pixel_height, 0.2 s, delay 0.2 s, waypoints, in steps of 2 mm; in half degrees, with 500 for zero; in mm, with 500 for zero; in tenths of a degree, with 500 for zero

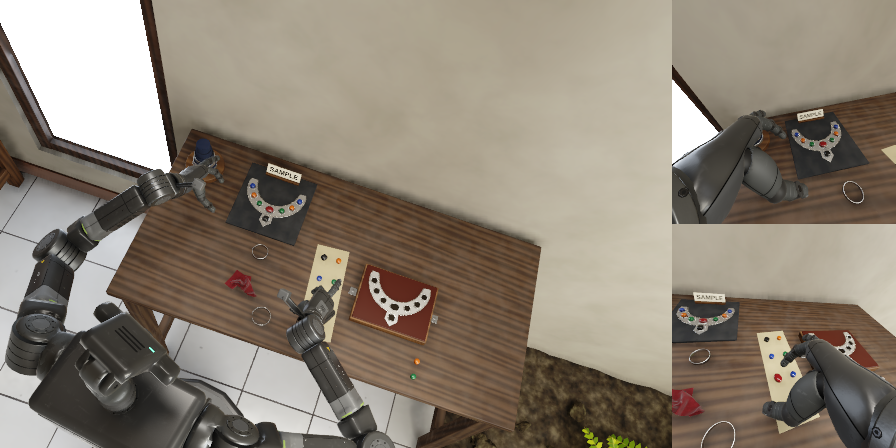R 137 1520 537, -28 91 30, 74 0 68, 95, tips 20 9 124, 21 84 125, 4 153 102, -10 37 59, -21 38 54. L -126 1444 806, 48 87 -8, -16 0 -99, 96, tips 21 -1 125, 22 -92 125, 4 -153 102, -10 -38 59, -21 -37 55. Base. Camera 2462, 13 88 45, 99 -14 0

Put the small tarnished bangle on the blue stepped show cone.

R305301471500500500499t501500500i500500500m500500501r500500500l500500500 L222209509499511501500t500500500i500500500m500500500r500500500l501500500 B500500500
